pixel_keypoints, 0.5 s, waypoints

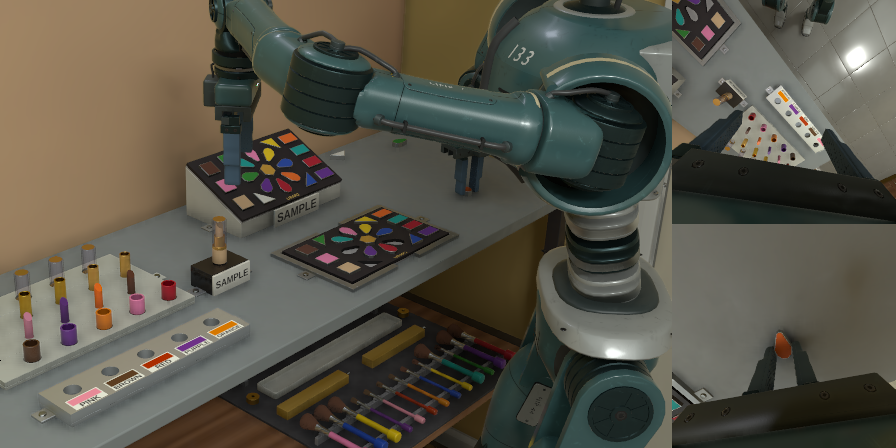R 254 -73 2127, -4 91 42, 84 -19 51, 23. L -132 -88 1488, -4 91 42, -6 42 -91, 110. Base. Camera 1672, 3 -91 -42

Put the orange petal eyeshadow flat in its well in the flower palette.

R635344495622434496637430495 L403275500 B500500500
